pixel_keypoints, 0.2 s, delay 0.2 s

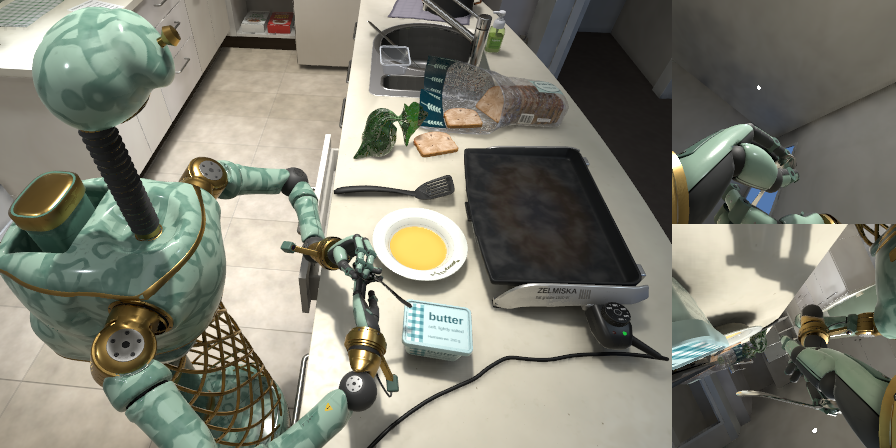R 102 99 728, 72 -63 28, -62 -42 66, 0, tips 54 80 67, 19 68 88, 4 71 94. L 36 80 690, 13 55 -83, -67 67 33, 0, tips 13 -33 104, 18 -46 105, 4 -44 105. Camera 751, 0 -67 -74

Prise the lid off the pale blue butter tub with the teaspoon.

R520648498573580496565571496i500500500m500500500 L509510500t501488495i500505498m500504498
